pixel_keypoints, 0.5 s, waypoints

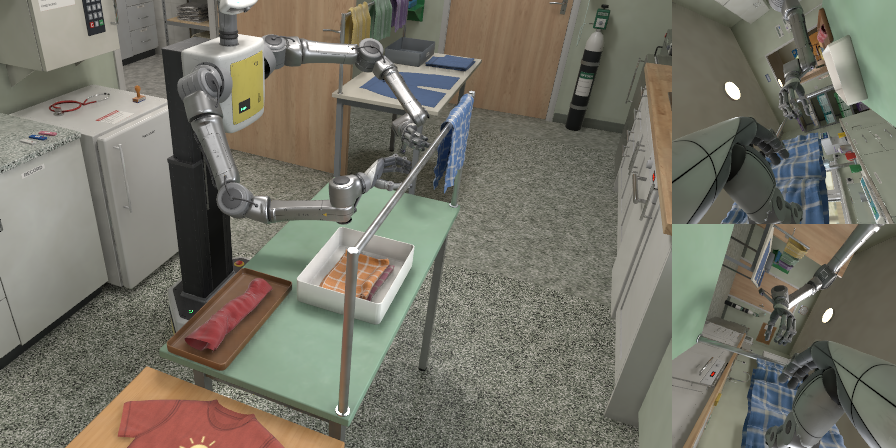R 221 -145 1814, 99 11 8, 3 -75 66, 59, tips 12 13 134, 25 88 136, 6 88 135, -12 89 131. L 321 -268 2023, 68 45 -58, 64 1 77, 60, tips 12 -13 134, 25 -89 135, 7 -89 135, -12 -89 131. Base. Camera 1847, 4 -86 -51

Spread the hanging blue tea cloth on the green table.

R538431497578441488573420499t500500500i500500500r500500500 L571372498604383493588387493t500500500i500500500m500501500r500500500 B500500500
